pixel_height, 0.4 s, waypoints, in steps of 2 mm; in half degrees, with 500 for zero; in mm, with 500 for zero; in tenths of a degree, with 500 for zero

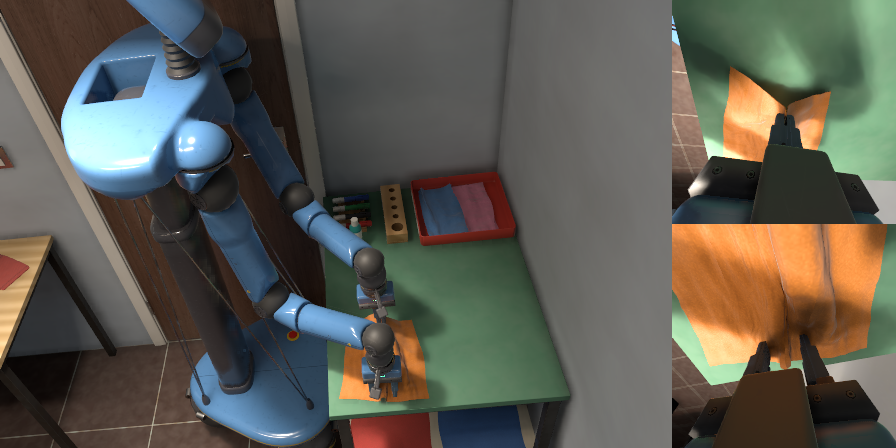R -31 1423 847, 0 100 -1, 100 0 -1, 44. L -26 1361 1032, 7 100 -1, 100 -7 0, 2. Base. Camera 2217, -8 69 72, 99 11 0

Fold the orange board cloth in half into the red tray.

R383390396501500500493 L380317427500500500499 B500500500
